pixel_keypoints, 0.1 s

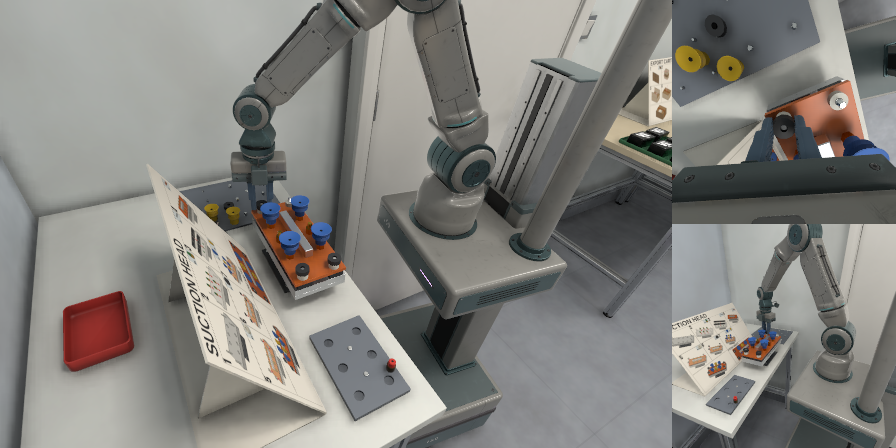R -168 -47 857, -7 77 63, 98 -6 18, 24. Base. Camera 621, 7 -77 -63

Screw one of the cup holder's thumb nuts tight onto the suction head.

R422397500421466507429469493 B500500500
